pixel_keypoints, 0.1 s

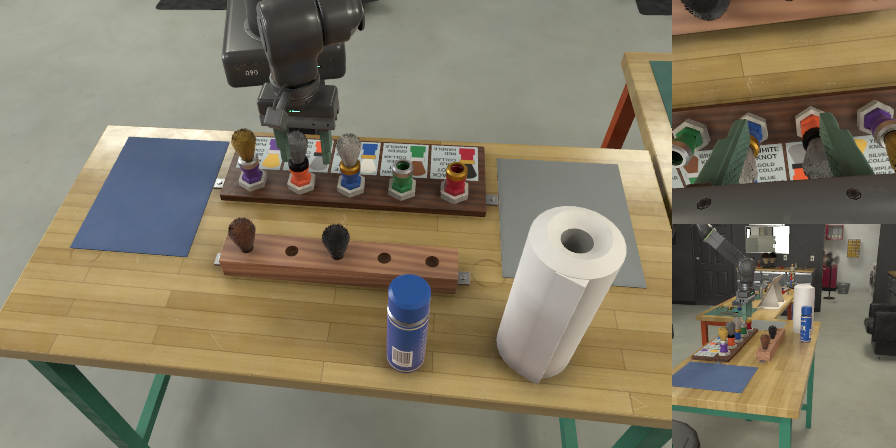R -48 -112 921, 7 63 77, -98 -8 15, 56. Camera 1566, -6 -64 -77

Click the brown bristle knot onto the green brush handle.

R434333485468425486422420486
